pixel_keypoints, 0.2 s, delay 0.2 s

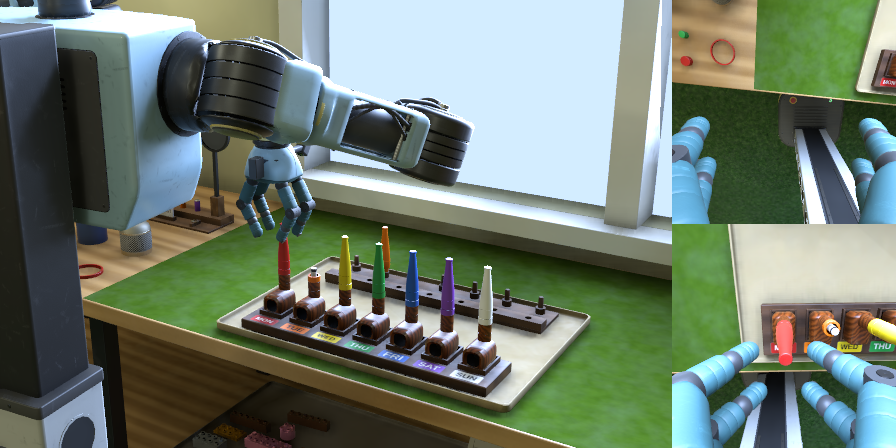R -93 6 1488, 2 95 33, 84 16 -52, 36, tips 19 -27 131, 19 26 131, -19 23 130, -19 -22 131. L -358 -154 1514, 0 94 33, 89 15 -43, 112, tips 19 66 131, 19 -66 131, -19 -66 131, -19 66 131. Base. Camera 1439, -1 -94 -33

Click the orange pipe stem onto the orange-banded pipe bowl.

R483341532468446532500455532t500498500i500503500m500505501r500495501 L268240500 B500500500
